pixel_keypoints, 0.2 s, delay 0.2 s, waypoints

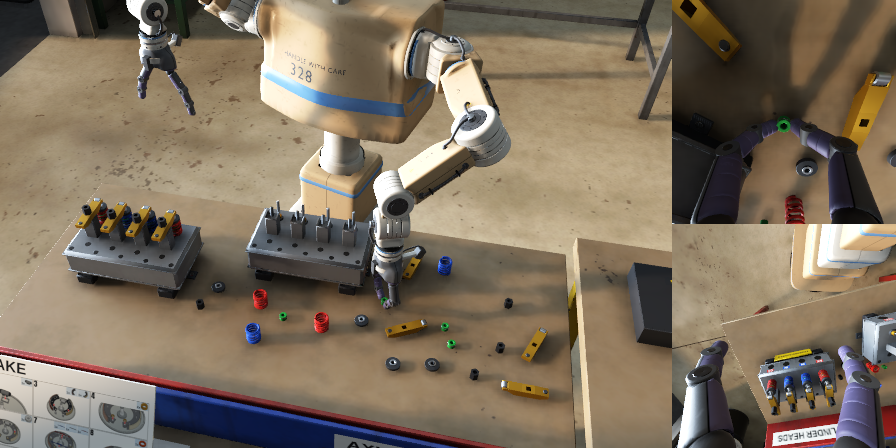R -403 -291 1544, -1 73 68, 88 33 -34, 126, tips 0 -74 146, 0 74 147. L 109 170 1470, -1 73 68, 40 63 -67, 12, tips 0 15 146, 0 -14 146. Base. Camera 1142, 1 -73 -68

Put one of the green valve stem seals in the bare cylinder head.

R322248500307304500355328500t500500500i500500500 L550538484549599487545589482t500497499i500505499 B500500500
